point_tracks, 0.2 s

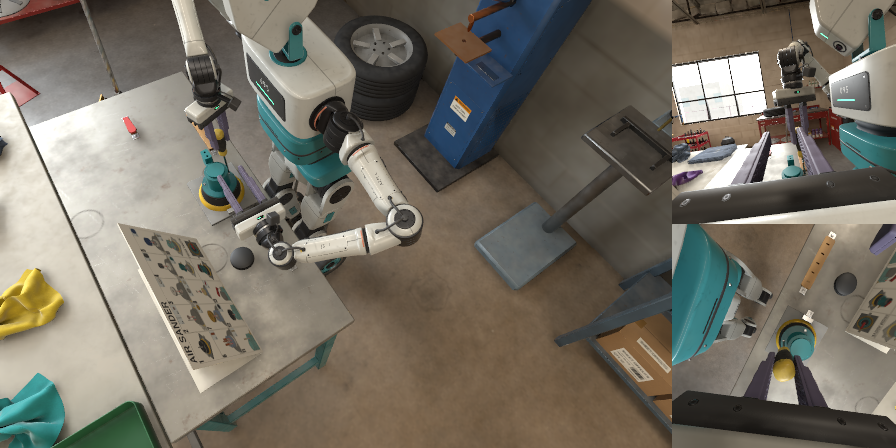R -341 -245 1190, -8 47 88, -59 69 -42, 33. L -271 -124 1055, -55 -78 29, 83 -46 32, 48. Base. Camera 1203, 8 -46 -88
0: (211.3, 110.5, 1.084)
1: (225.3, 134.1, 1.201)
2: (212.4, 145.0, 1.179)
10: (253.7, 210.9, 1.020)
11: (242.6, 169.7, 1.066)
12: (219.0, 180.8, 1.044)
base: (0.000, 0.000, 0.000)

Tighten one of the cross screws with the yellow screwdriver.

0: (211.1, 109.9, 1.082)
1: (220.4, 136.5, 1.193)
2: (217.2, 141.5, 1.183)
10: (253.7, 210.8, 1.020)
11: (242.6, 169.6, 1.066)
12: (219.0, 180.7, 1.044)
